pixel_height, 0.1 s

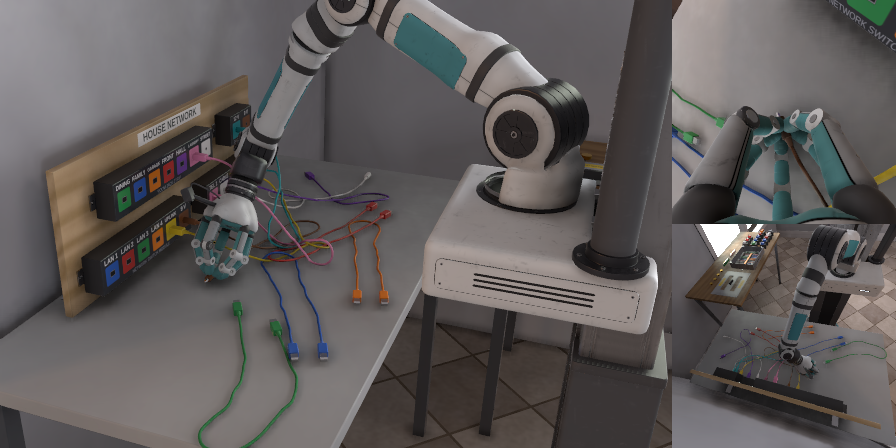R -214 681 1268, -28 79 -54, 37 61 70, 10, tips 0 -11 142, 10 -4 142, 11 9 143, -11 9 144, -10 -4 142. Base. Camera 707, 1 41 91, 100 -3 0

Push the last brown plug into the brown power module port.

R212269027501500500490t500511492i482507486m484484484r517484484l518507486 B500500500
